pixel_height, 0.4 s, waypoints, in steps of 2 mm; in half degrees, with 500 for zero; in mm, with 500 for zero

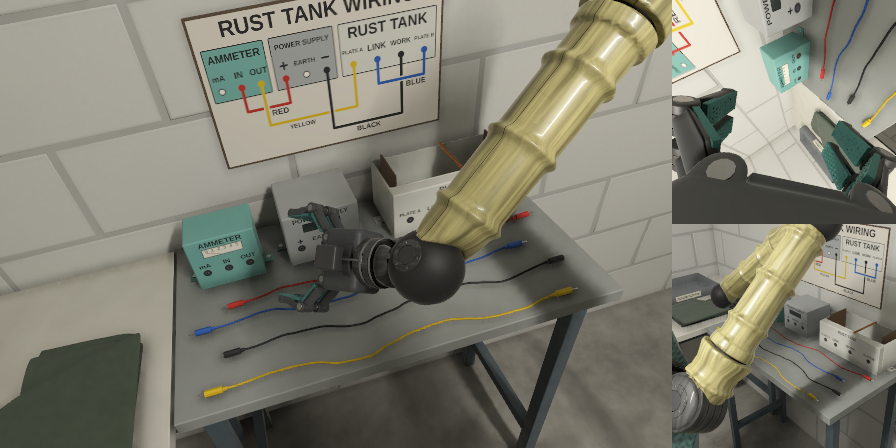R -113 465 489, -76 37 54, -18 68 -72, 112. Camera 1503, -7 64 77, 99 11 0

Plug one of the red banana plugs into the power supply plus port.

R353226495500498468500
